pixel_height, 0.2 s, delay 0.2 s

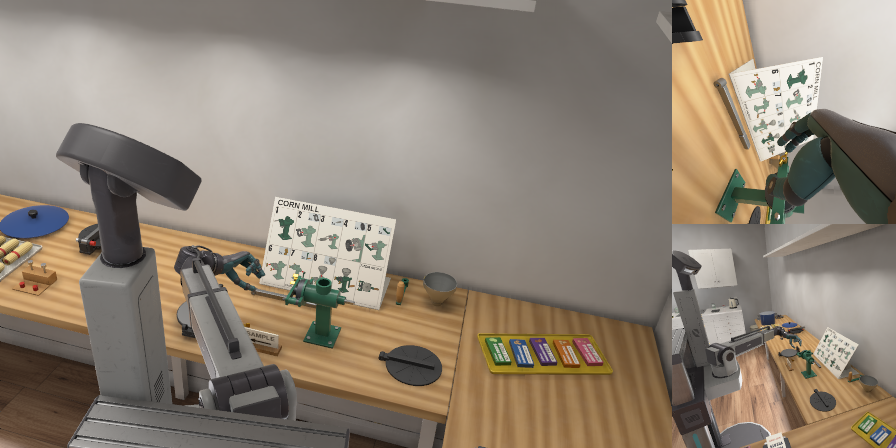R -182 1123 1542, 75 65 -10, 30 -20 93, 43, tips 15 19 122, 24 77 123, 6 76 123, -8 31 78, -18 32 70. Base. Camera 1285, 3 51 86, 100 -5 0

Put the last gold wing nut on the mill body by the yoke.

R245294125494474548501t500499500i500500500m500500500r500500500l500500500 B500500500
